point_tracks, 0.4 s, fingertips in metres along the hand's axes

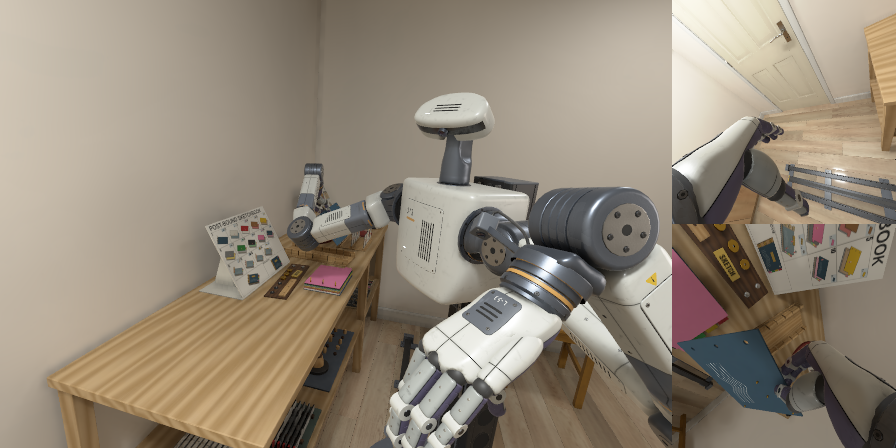R -39 -59 1502, 66 50 56, -75 44 49, 0, tips 15 40 123, 24 51 125, 6 51 124, -10 43 56, -22 42 51. L 111 189 323, -5 97 25, 95 -3 32, 96, tips 15 12 123, 21 -106 124, 4 -106 125, -13 -107 122, -28 -104 102. Base. Camera 590, 5 -97 -25
0: (307.7, 195.6, 1.435)
1: (328.0, 209.0, 1.497)
2: (324.7, 211.0, 1.507)
3 thumb: (0.015, 0.040, 0.123)
4 index: (0.024, 0.051, 0.125)
5 middle: (0.006, 0.051, 0.124)
6 ring: (-0.010, 0.043, 0.056)
7 little: (-0.022, 0.042, 0.051)
10: (467.2, 305.1, 0.294)
11: (495.1, 403.8, 0.342)
12: (396.2, 429.9, 0.304)
13 thumb: (0.015, 0.012, 0.123)
14 index: (0.021, -0.106, 0.124)
15 middle: (0.004, -0.106, 0.125)
16 ring: (-0.013, -0.107, 0.122)
17 little: (-0.028, -0.104, 0.102)
base: (0.000, 0.000, 0.000)

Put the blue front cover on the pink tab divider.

0: (295.3, 223.6, 1.405)
1: (321.9, 226.8, 1.447)
2: (320.3, 230.3, 1.457)
3 thumb: (0.022, 0.082, 0.095)
4 index: (0.017, 0.028, 0.112)
5 middle: (0.004, 0.030, 0.111)
10: (467.1, 305.4, 0.294)
11: (495.0, 404.0, 0.342)
12: (396.0, 430.1, 0.304)
